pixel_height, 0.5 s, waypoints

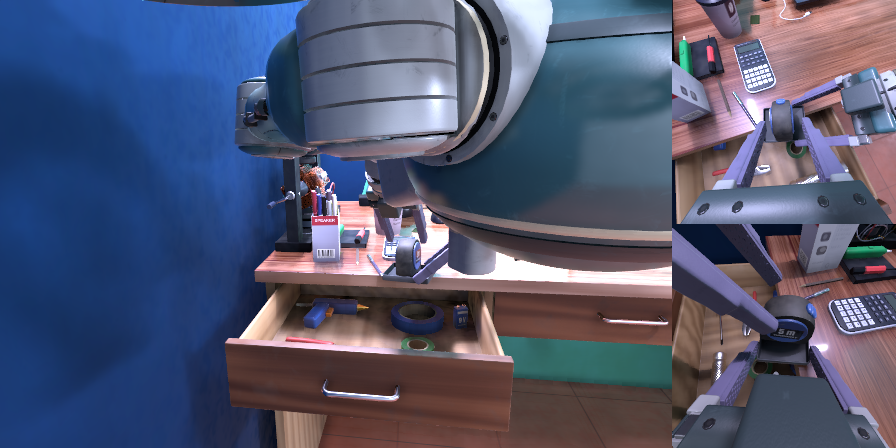R 165 298 794, -64 71 30, 42 0 91, 74. L 125 227 787, 28 80 54, 91 -4 -41, 52. Camera 451, -1 25 97, 100 3 0

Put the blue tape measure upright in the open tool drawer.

R425268154500499501494 L407250187497499500500
